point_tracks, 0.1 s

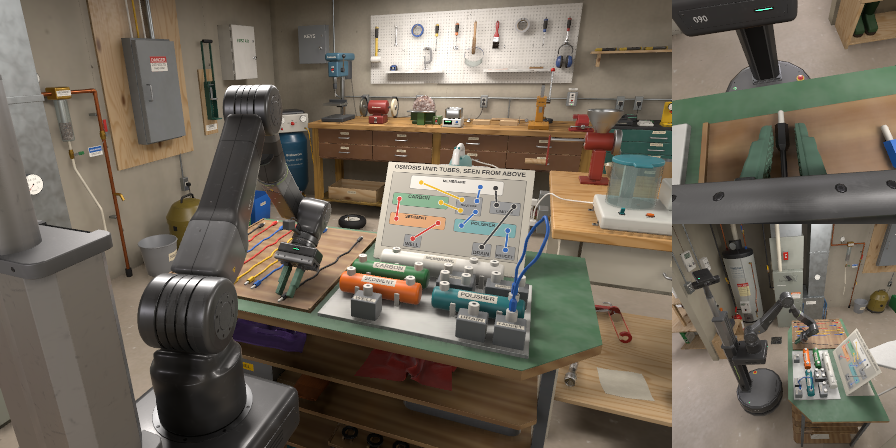R -126 168 1148, -32 88 -36, -88 -14 45, 21. Base. Camera 1445, -2 -94 -33
0: (301.1, 247.3, 1.192)
1: (291.4, 292.0, 1.139)
2: (277.6, 288.7, 1.158)
base: (0.000, 0.000, 0.000)

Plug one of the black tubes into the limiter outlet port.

0: (300.9, 247.2, 1.191)
1: (287.7, 291.2, 1.143)
2: (280.9, 289.5, 1.152)
